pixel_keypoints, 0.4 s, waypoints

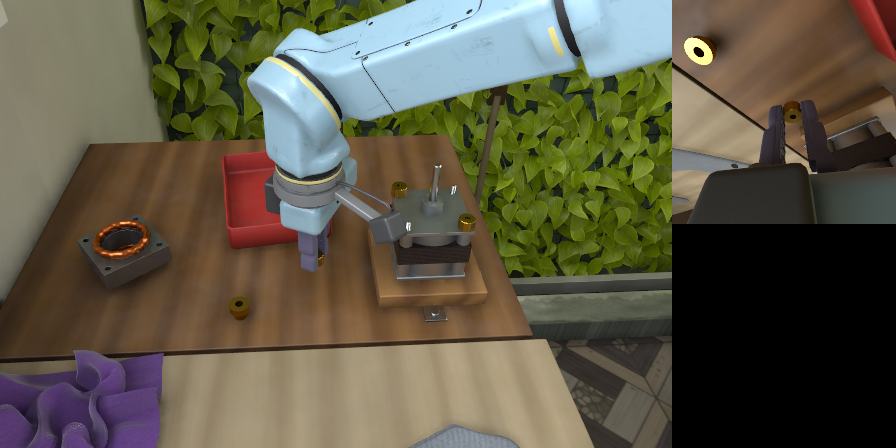R -26 35 601, -1 78 63, 39 -58 72, 15. Camera 463, 1 -77 -63

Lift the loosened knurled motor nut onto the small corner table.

R467458545466594550476578529
